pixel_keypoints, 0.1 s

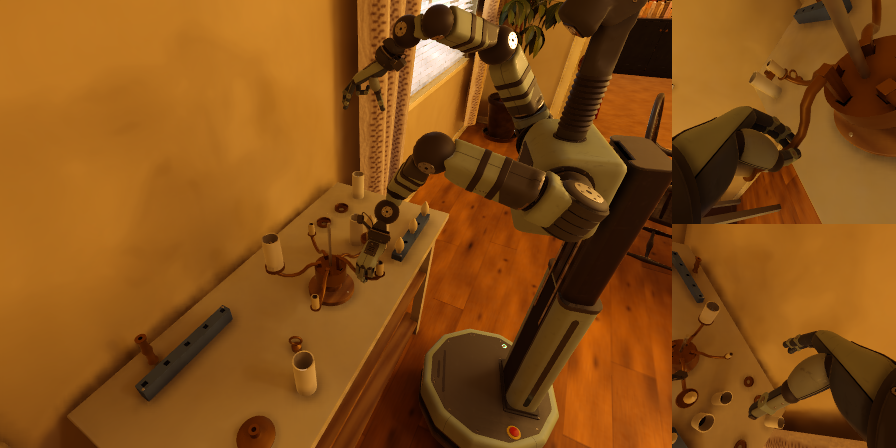R 75 -314 937, 2 80 60, -96 -15 23, 81, tips 13 -11 103, 20 89 104, 5 90 105, -9 34 55. L 86 153 1032, 3 81 59, 54 -51 67, 7, tips 13 -29 104, 20 -49 105, 6 -48 105, -8 -36 47. Base. Camera 1642, -2 -80 -60

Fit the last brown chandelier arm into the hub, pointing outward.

R528251500t500500500i500500500m500500500r500500501 L529530502530574499527579504t501486495i499506498m499508496r500500500 B500500500
